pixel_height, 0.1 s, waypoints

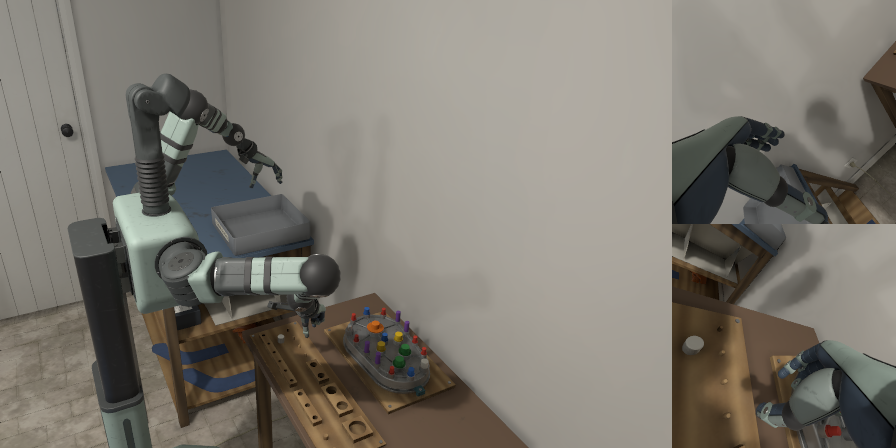R -44 1026 1281, -1 100 0, 39 0 92, 23, tips 13 15 105, 13 64 105, 6 37 62, -9 34 55. L -211 762 1705, 0 100 0, -89 0 -46, 81, tips 13 10 103, 18 -89 104, 3 -89 105, -11 -90 102. Base. Camera 1108, 1 47 88, 100 -3 0

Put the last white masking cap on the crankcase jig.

R290327057500500500499t500501500i500500500m500500499r500500500 L265182347500500500500 B500500500
